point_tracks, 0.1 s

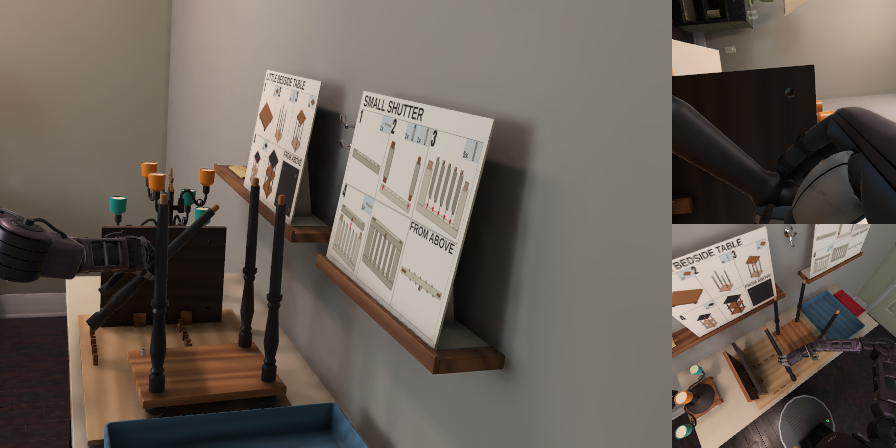R -411 102 1609, 32 52 80, -58 -56 59, 20, tips 13 22 104, 17 52 105, 3 56 105, -10 53 102, -23 52 92. Base. Camera 707, 9 -97 -23
0: (114.8, 242.8, 1.513)
1: (149.3, 275.7, 1.597)
2: (141.5, 264.7, 1.621)
3: (0.013, 0.022, 0.104)
4: (0.017, 0.052, 0.105)
5: (0.003, 0.056, 0.105)
6: (-0.010, 0.053, 0.102)
7: (-0.023, 0.052, 0.092)
base: (0.000, 0.000, 0.000)

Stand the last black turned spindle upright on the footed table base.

0: (103.4, 245.2, 1.478)
1: (144.5, 269.7, 1.568)
2: (138.8, 263.3, 1.583)
3: (0.012, 0.048, 0.094)
4: (0.017, 0.041, 0.101)
5: (0.003, 0.049, 0.103)
6: (-0.010, 0.048, 0.101)
